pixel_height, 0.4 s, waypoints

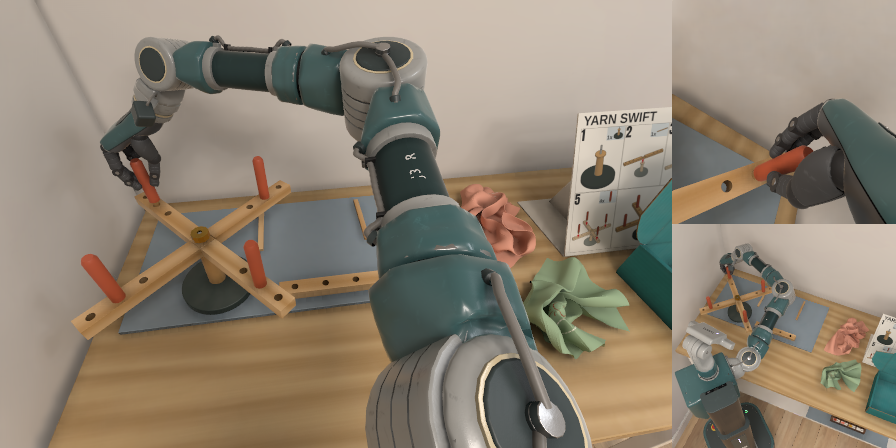R -349 356 493, -2 100 3, -100 -2 -10, 12, tips 15 33 125, 24 59 125, 6 60 126, -10 43 56, -22 42 51. Base. Head -58 43. Camera 556, 0 69 73, 100 0 0

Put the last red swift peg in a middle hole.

R145183192499500500489t501516495i498492497m500492497r500500500l501499501 B500500500
